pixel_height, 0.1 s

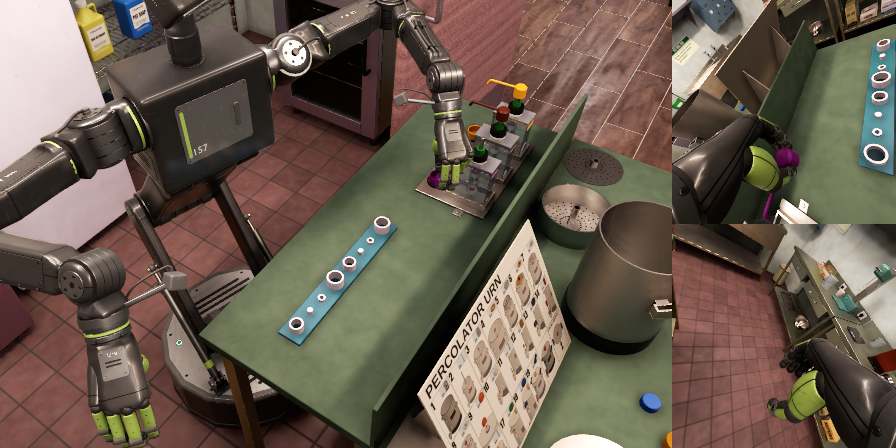R -280 801 385, 0 100 -1, 30 -1 -95, 50, tips 15 14 124, 21 79 125, 4 80 125, -12 80 122, -27 82 109. L 233 893 983, 0 100 -1, -20 1 98, 22, tips 15 -28 124, 23 -64 125, 5 -65 125, -10 -42 56, -22 -42 51. Base. Camera 1066, -1 73 69, 100 1 0

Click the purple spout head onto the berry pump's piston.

R146411264500500500501t500501500i500500500m500500500r500501500l500500500 L448169184500472500485t504469487i498516494m500514494r500500500l500500500 B500500500
